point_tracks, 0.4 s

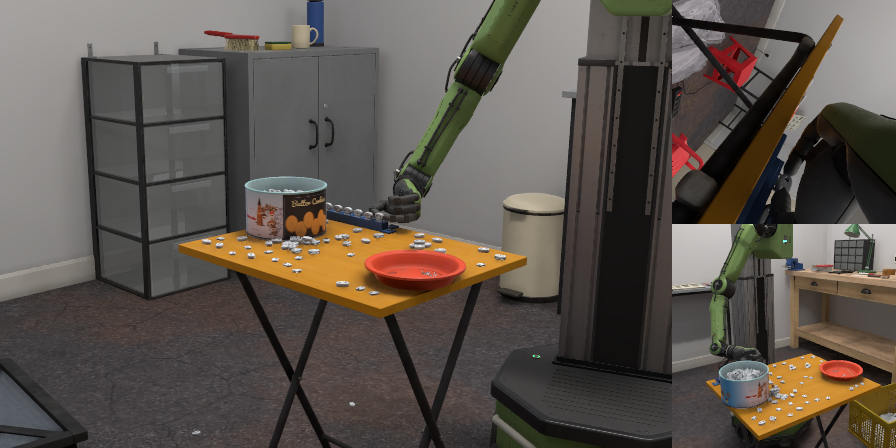R 86 -17 1787, -79 21 -58, 61 24 -76, 8, tips 18 30 107, 18 62 108, 7 44 69, -10 41 62. Base. Camera 444, 1 -97 -24
0: (419.9, 203.7, 1.856)
1: (372.7, 213.4, 1.797)
2: (381.5, 216.5, 1.776)
3: (0.018, 0.030, 0.107)
4: (0.018, 0.062, 0.108)
5: (0.007, 0.044, 0.069)
6: (-0.010, 0.041, 0.062)
base: (0.000, 0.000, 0.000)

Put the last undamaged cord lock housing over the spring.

0: (420.0, 203.8, 1.856)
1: (372.5, 213.4, 1.798)
2: (381.8, 216.7, 1.776)
3: (0.018, 0.029, 0.107)
4: (0.018, 0.064, 0.108)
